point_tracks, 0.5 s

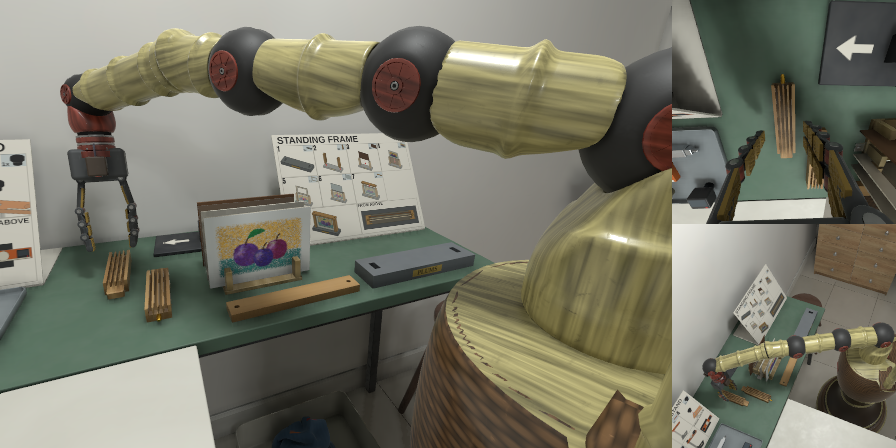R -457 30 741, 6 98 17, 90 -12 42, 62. Base. Camera 1163, 3 -94 -35
0: (101.0, 178.5, 0.721)
1: (86.8, 240.6, 0.724)
2: (133.3, 235.1, 0.758)
base: (0.000, 0.000, 0.000)

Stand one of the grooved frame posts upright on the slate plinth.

0: (105.4, 197.0, 0.727)
1: (91.4, 258.4, 0.730)
2: (137.2, 252.2, 0.764)
